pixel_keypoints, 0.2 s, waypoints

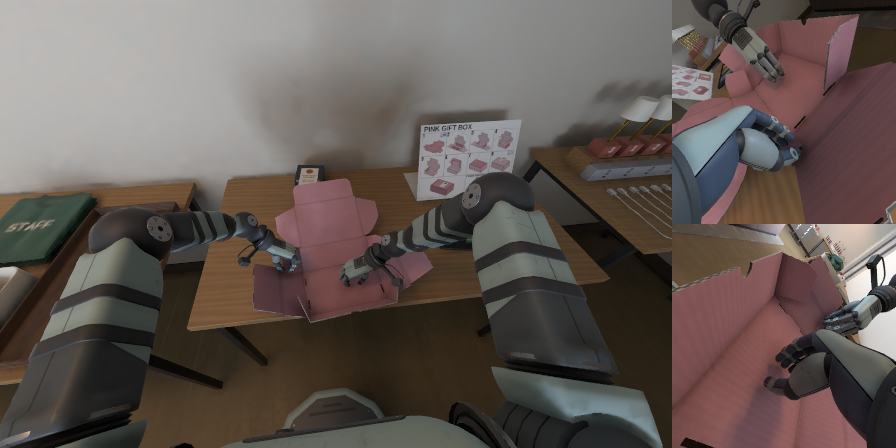R 56 183 739, -1 65 76, -100 6 -7, 24, tips 13 21 104, 17 58 105, 3 58 106, -10 58 102. L -156 140 743, -6 77 64, -99 5 -15, 10, tips 13 -29 103, 17 -49 104, 3 -53 104, -10 -55 103. Base. Camera 1517, 0 -65 -76

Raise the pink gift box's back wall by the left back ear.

R520561522522590519511591520t499500500i500500500m500500500r500501500 L446524501447566501454564499t500497499i500500500m500500500r500502499 B500500500
